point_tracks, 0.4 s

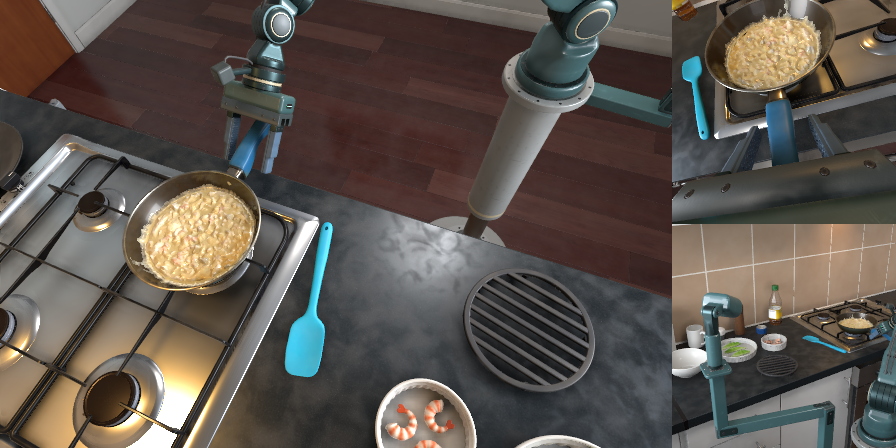R -153 -113 697, -25 91 34, -90 -34 26, 66. Camera 601, -6 -50 -86
0: (260.1, 87.9, 0.656)
1: (268.4, 165.9, 0.686)
2: (226.5, 150.9, 0.708)

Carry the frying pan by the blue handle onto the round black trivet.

0: (260.3, 88.5, 0.657)
1: (258.7, 162.9, 0.691)
2: (236.2, 154.8, 0.703)
